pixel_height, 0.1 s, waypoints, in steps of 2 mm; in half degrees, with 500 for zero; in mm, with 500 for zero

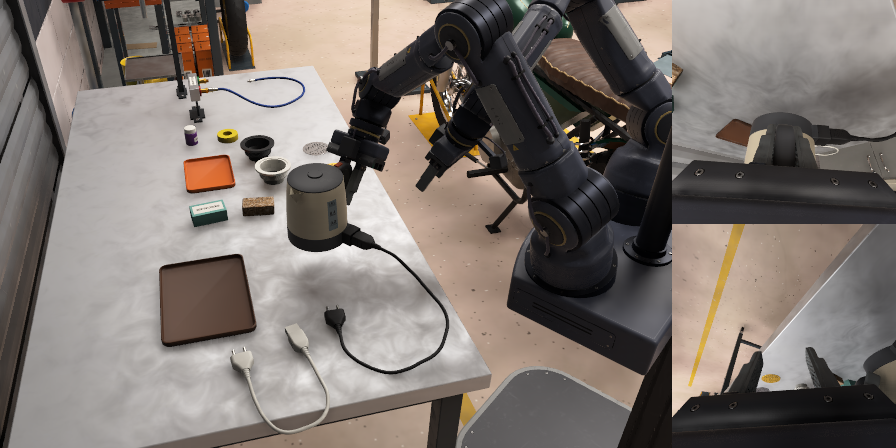R 182 685 1122, -36 89 28, -61 0 -79, 55. L -1 694 1070, -36 81 -46, 79 0 -62, 20. Camera 1661, -1 58 81, 100 2 0

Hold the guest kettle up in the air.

R408190488499500500500 L336192488500500500480
